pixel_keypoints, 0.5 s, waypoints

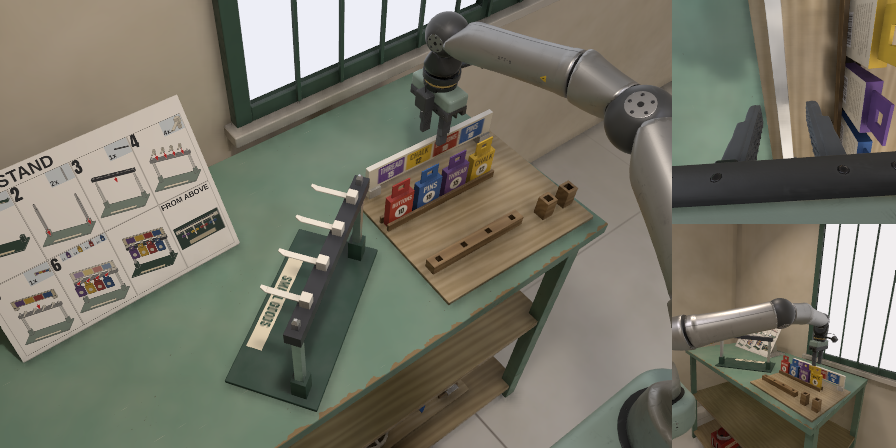R 194 -184 1303, 0 65 76, 55 63 -54, 40. Camera 980, 0 -65 -76

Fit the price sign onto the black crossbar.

R601309520
